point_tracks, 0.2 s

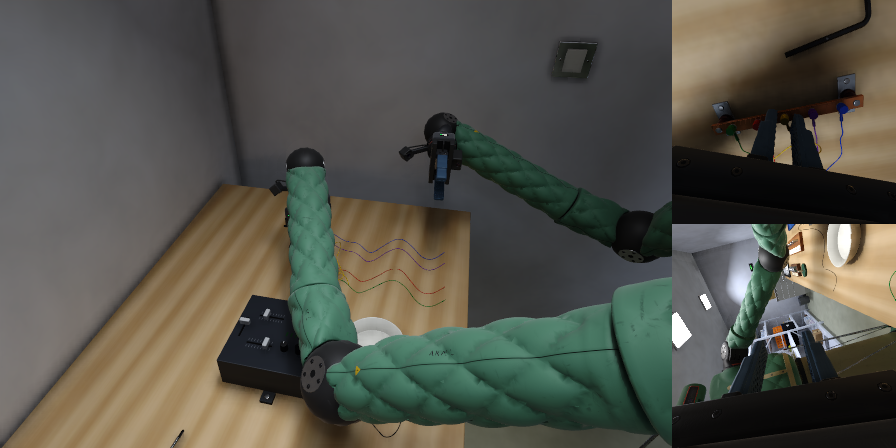R 221 -81 987, -18 70 -69, 5 71 70, 41. L -63 43 1147, 2 80 60, 64 -47 61, 17. Camera 758, -2 -81 -59
0: (440.5, 151.5, 1.070)
1: (440.7, 173.5, 0.966)
2: (437.7, 195.7, 1.008)
10: (306.8, 199.9, 1.075)
11: (314.6, 236.7, 1.158)
12: (304.5, 244.2, 1.135)

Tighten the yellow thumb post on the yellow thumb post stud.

0: (440.5, 151.5, 1.070)
1: (440.6, 173.5, 0.966)
2: (437.6, 195.8, 1.008)
10: (306.4, 199.4, 1.074)
11: (315.4, 235.4, 1.159)
12: (303.4, 244.4, 1.132)
